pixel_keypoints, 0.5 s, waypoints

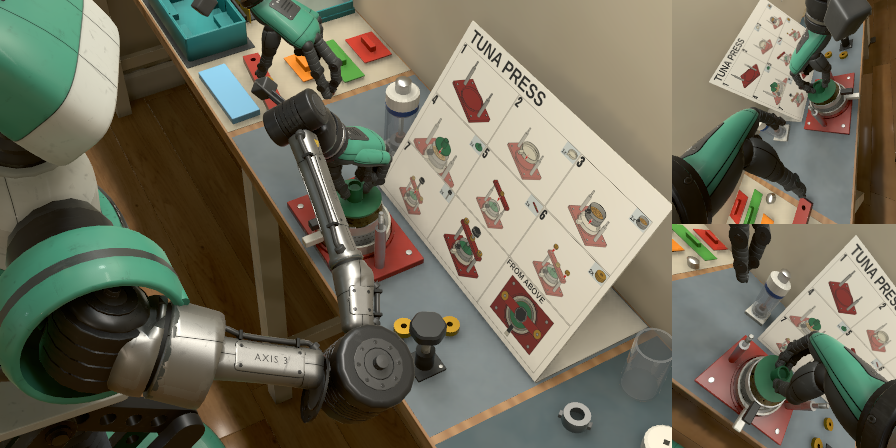R 26 -55 1328, 1 68 73, 80 -45 40, 15, tips 15 31 124, 24 61 125, 6 62 125, -10 43 56, -22 42 51. L -62 -218 1383, 2 67 74, -93 -26 27, 96, tips 15 10 123, 24 -102 126, 6 -103 125, -10 -41 66, -22 -39 59. Base. Camera 1041, -1 -68 -74

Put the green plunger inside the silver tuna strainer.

R517355502511452504522443500t501518494i499490497m500491496r500500500l501499501 L454185500t500500501i500499500r500501499l500500500 B500500500
